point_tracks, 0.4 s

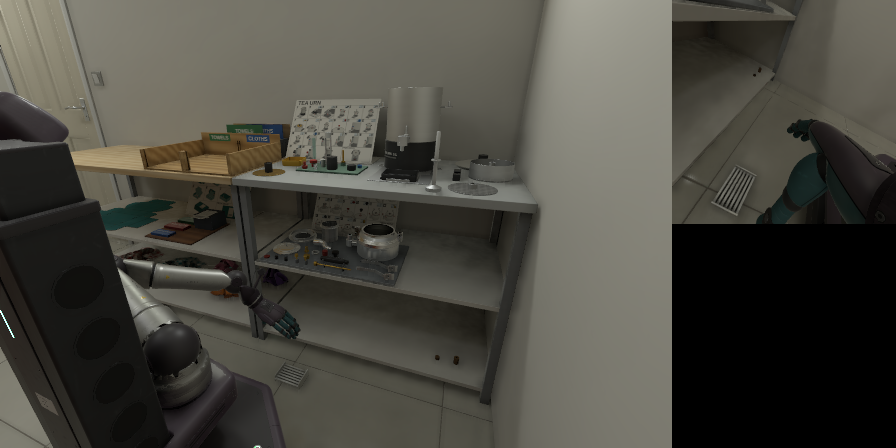R -197 366 1113, 11 83 55, 93 11 -36, 96, tips 16 -22 118, 21 115 119, 4 116 120, -13 117 116, -28 111 98. Base. Camera 1044, -2 -93 -37
0: (272.1, 302.6, 1.047)
1: (265.9, 322.1, 1.133)
2: (294.0, 329.6, 1.092)
3: (0.016, -0.022, 0.118)
4: (0.021, 0.115, 0.119)
5: (0.004, 0.116, 0.120)
6: (-0.013, 0.117, 0.116)
7: (-0.028, 0.111, 0.098)
base: (0.000, 0.000, 0.000)

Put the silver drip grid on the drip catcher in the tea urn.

0: (273.0, 311.1, 1.059)
1: (266.8, 329.7, 1.146)
2: (294.6, 337.4, 1.104)
3: (0.015, -0.021, 0.118)
7: (-0.029, 0.113, 0.096)
